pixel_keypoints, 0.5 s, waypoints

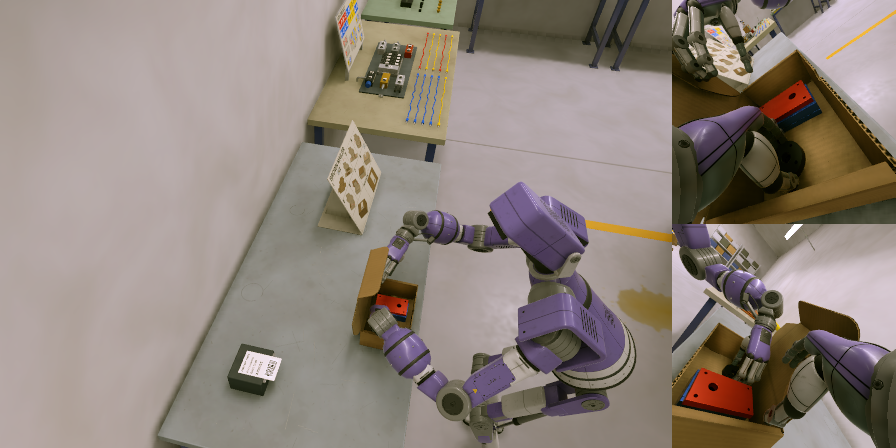R 171 178 1649, -38 86 35, -43 17 -89, 76, tips 15 2 125, 21 92 125, 4 93 125, -12 91 122. L 149 356 1638, -6 70 71, -7 71 -70, 46, tips 14 -17 124, 21 -79 125, 3 -77 125, -13 -72 121. Base. Camera 2202, 2 -71 -71

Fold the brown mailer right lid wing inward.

R560534499550571502540583497t500500500i500501500m500500500r499503500 L547627504542667507543648501t504461487i499524495m501513497r500500500 B500500500
